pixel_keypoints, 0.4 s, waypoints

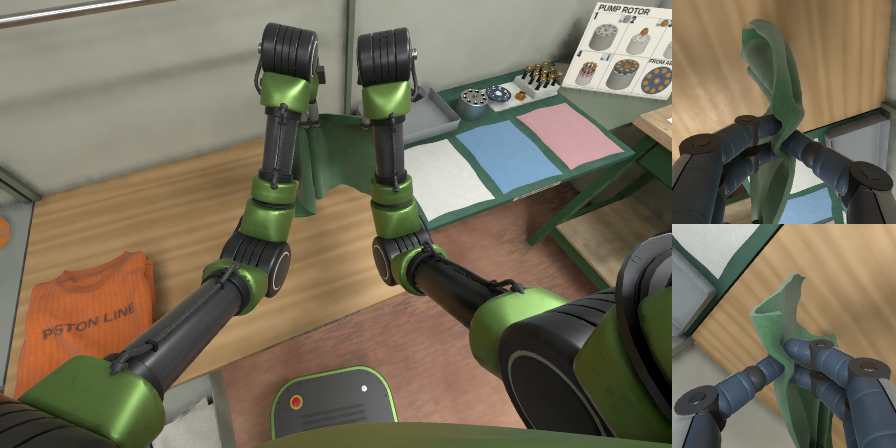R 83 -233 681, -4 35 94, -27 90 -34, 0, tips 0 -7 142, 12 8 144, -12 8 145. L -54 -244 687, 7 36 93, -3 -93 36, 0, tips 0 7 142, 12 -8 145, -12 -7 145. Base. Head -10 58. Camera 1598, 0 -53 -85

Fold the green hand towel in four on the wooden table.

R556282536547337532544350529t500511495i500492496m500489496 L481267550489326541489336541t500488494i500511496m500509496 E501500
